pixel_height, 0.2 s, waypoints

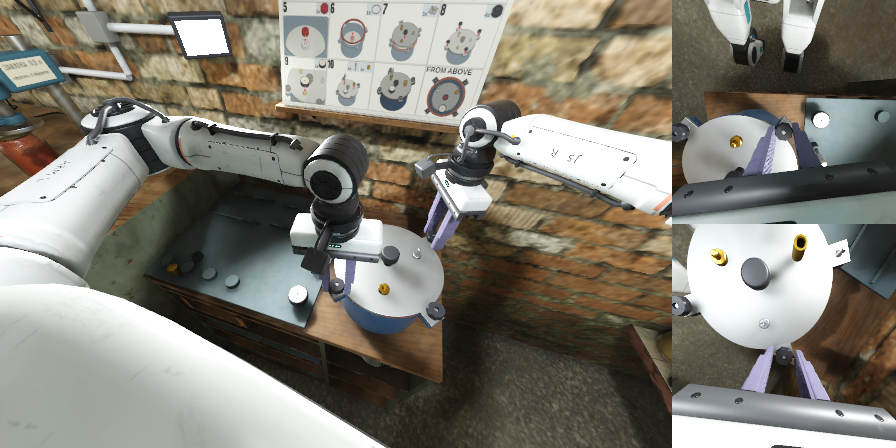R 230 398 343, 0 100 1, -5 -1 100, 39. L 2 398 218, 0 100 -1, -99 0 13, 30. Base. Head 25 46. Camera 564, 0 72 69, 100 0 0

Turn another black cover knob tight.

R433235167500498500477 L335284167500499500485 B500500500
